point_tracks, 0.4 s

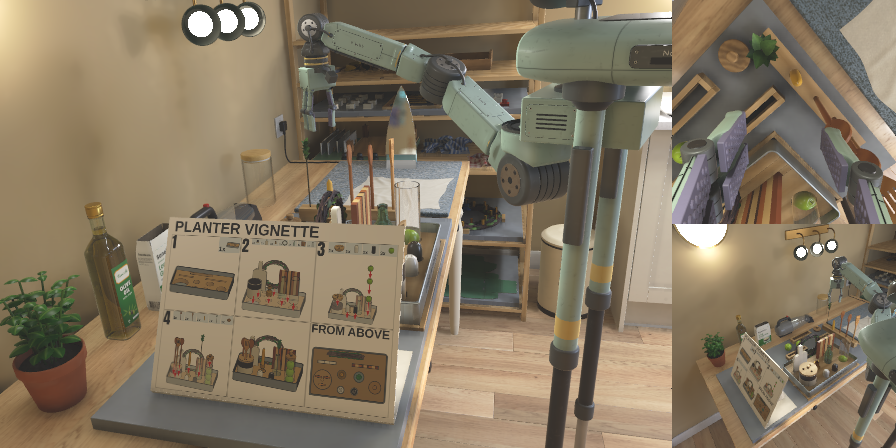R -41 -278 1541, 7 93 37, 85 -25 47, 56. Base. Camera 625, -7 -93 -37
0: (316.5, 76.2, 1.497)
1: (307.8, 123.5, 1.523)
2: (331.7, 118.9, 1.559)
base: (0.000, 0.000, 0.000)

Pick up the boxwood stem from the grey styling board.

0: (316.3, 76.1, 1.496)
1: (307.6, 123.5, 1.522)
2: (331.6, 118.9, 1.558)
base: (0.006, -0.029, -0.001)
